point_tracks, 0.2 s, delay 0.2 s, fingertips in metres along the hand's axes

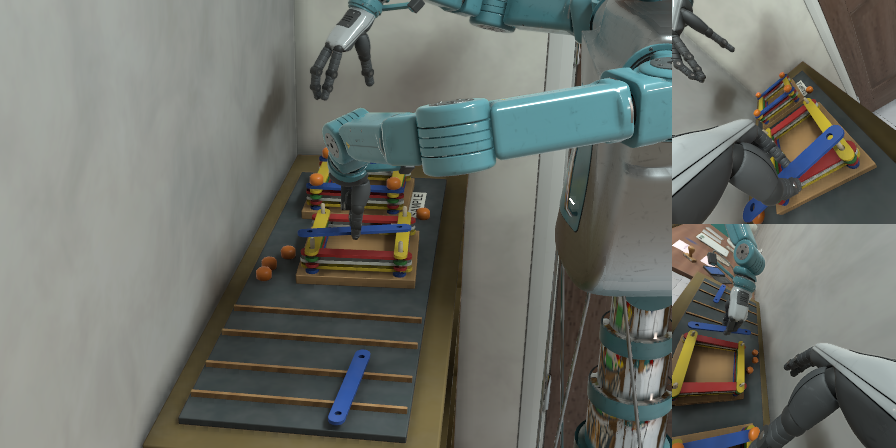R 19 -249 1905, 0 91 41, -73 28 -62, 96, tips 15 -12 123, 21 106 124, 4 106 125. L 31 4 1741, 1 91 41, 9 40 -91, 9, tips 15 -30 124, 15 -62 125, 7 -45 63. Base. Camera 834, -1 -91 -41
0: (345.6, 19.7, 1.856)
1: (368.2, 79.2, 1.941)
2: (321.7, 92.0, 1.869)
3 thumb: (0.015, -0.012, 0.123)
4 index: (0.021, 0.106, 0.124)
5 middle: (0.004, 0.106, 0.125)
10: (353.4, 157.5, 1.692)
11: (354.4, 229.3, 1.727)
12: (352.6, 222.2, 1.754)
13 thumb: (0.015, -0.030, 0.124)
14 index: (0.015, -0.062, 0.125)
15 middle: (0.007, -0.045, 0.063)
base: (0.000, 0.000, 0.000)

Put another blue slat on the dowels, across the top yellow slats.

0: (345.7, 19.7, 1.857)
1: (368.3, 79.2, 1.942)
2: (321.8, 91.9, 1.870)
10: (355.8, 152.4, 1.707)
11: (355.3, 222.4, 1.747)
12: (356.1, 217.5, 1.766)
13 thumb: (0.016, -0.046, 0.119)
14 index: (0.017, -0.047, 0.120)
15 middle: (0.007, -0.045, 0.062)
